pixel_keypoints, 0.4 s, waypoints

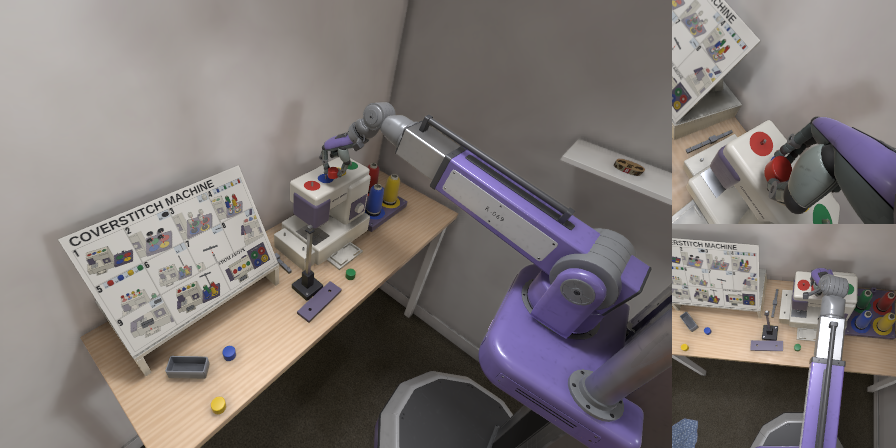R -9 -163 1079, -8 75 66, -89 -35 29, 26, tips 15 25 122, 24 66 123, 7 67 123, -8 28 64, -17 31 57. Base. Camera 921, 8 -74 -66

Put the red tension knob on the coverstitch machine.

R478369498481424500471419496t502512497i499493499m500494498r500500498l501500501 B500500500
